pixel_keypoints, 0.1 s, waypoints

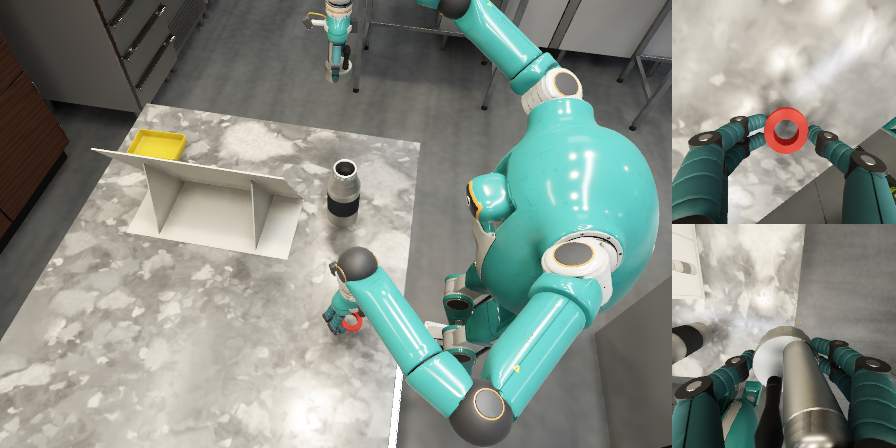R 1 -399 1168, -4 57 82, 5 -82 57, 59, tips 0 -37 145, 12 37 146, -12 40 146. L 31 208 1008, -3 56 82, 88 -38 29, 43, tips 0 33 146, 12 -27 146, -12 -27 146. Base. Camera 1912, 2 -57 -82

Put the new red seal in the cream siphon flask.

R501200500498276503500253496t500536487i500471493m500472494 L516592498524620498502637499t500498500i500503500m500501500 B501500500
